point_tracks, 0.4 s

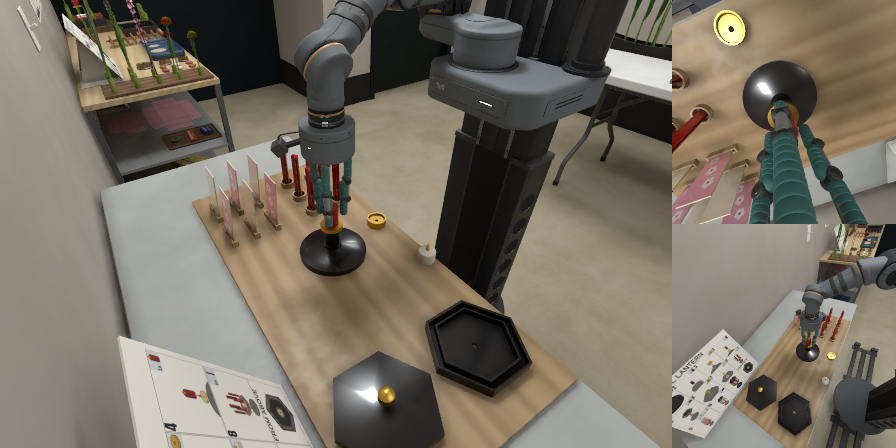R -10 -26 773, 3 77 63, 79 37 -49, 41. Base. Camera 594, -3 -77 -63
0: (327.5, 159.8, 0.697)
1: (318.6, 205.6, 0.788)
2: (341.8, 215.9, 0.758)
base: (0.000, 0.000, 0.000)

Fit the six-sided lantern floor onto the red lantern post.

0: (339.4, 137.2, 0.645)
1: (326.2, 190.2, 0.733)
2: (355.9, 198.0, 0.710)
